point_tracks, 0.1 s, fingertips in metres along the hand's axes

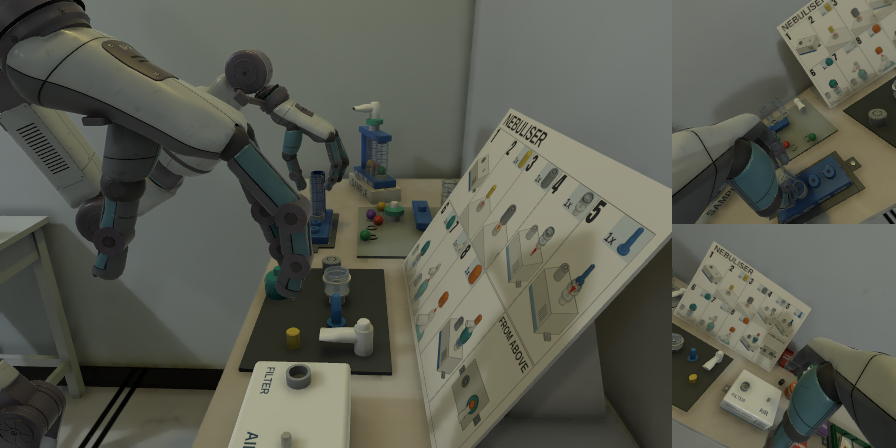R -105 28 356, 2 93 37, 100 2 -8, 119, tips 21 -14 152, 30 130 154, 6 130 155. L -43 -89 968, 5 92 39, -100 3 6, 35, tips 22 -30 152, 30 -85 154, 5 -87 154. Base. Camera 1187, -2 -93 -38
0: (174.8, 98.6, 0.311)
1: (110.6, 258.3, 0.362)
2: (287.8, 262.4, 0.350)
3 thumb: (0.021, -0.014, 0.152)
4 index: (0.030, 0.130, 0.154)
5 middle: (0.006, 0.130, 0.155)
10: (310.3, 122.2, 0.922)
11: (301.0, 180.7, 0.970)
12: (327.6, 179.9, 0.967)
13 thumb: (0.022, -0.030, 0.152)
14 index: (0.030, -0.085, 0.154)
15 middle: (0.005, -0.087, 0.154)
base: (0.000, 0.000, 0.000)

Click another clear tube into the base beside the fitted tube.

0: (175.2, 99.7, 0.311)
1: (110.8, 259.0, 0.362)
2: (287.9, 263.3, 0.350)
10: (314.3, 100.1, 0.906)
11: (303.8, 160.7, 0.955)
12: (332.3, 159.8, 0.951)
13 thumb: (0.022, -0.029, 0.153)
14 index: (0.030, -0.087, 0.154)
15 middle: (0.006, -0.088, 0.155)
